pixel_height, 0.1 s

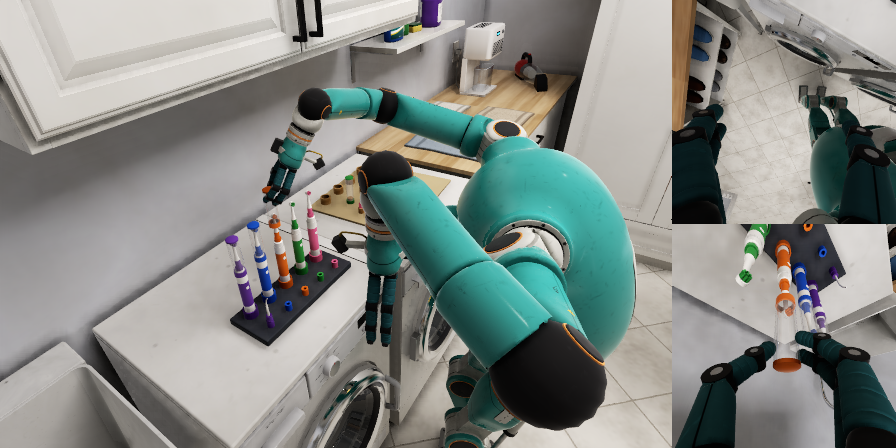R -190 469 849, -53 84 -12, 24 0 -97, 21, tips 0 -18 146, 12 20 147, -12 21 146. L 48 495 497, 0 100 -1, 26 1 97, 126, tips 0 75 145, 12 -74 147, -12 -74 147. Base. Camera 772, -4 55 83, 100 7 0

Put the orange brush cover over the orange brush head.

R271199286500500500485t500506498i500494499m500495499 L385301277 B500500500
